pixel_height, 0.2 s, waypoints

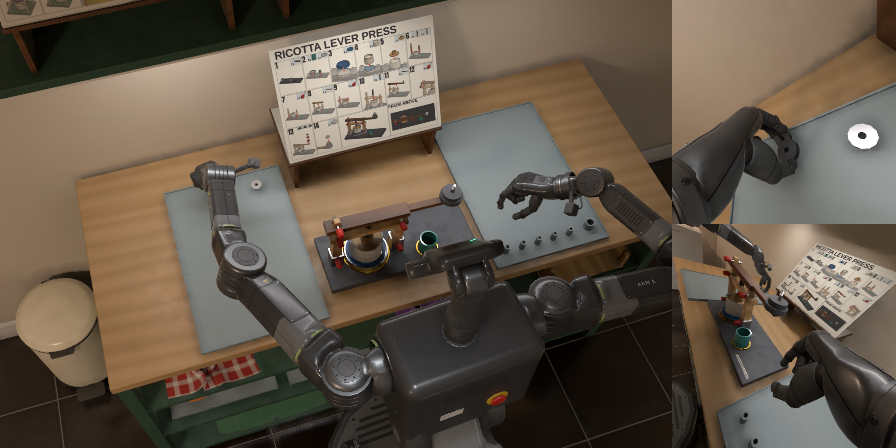R 442 1556 975, -35 93 -12, -82 -25 51, 15, tips 15 26 124, 15 69 125, 7 43 74, -10 41 66, -22 39 60. L -303 1686 1116, 0 100 0, 49 0 -87, 28, tips 15 -25 124, 24 -67 125, 6 -68 125, -10 -40 62, -21 -40 55. Base. Camera 1708, 1 86 51, 100 -1 0

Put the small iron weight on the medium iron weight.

R508209153500500500501t500500500i500500500m500500500r500500499l500500500 L218179072500500499485t502481495i499510498m500510497r500499495l500500497 B500500500
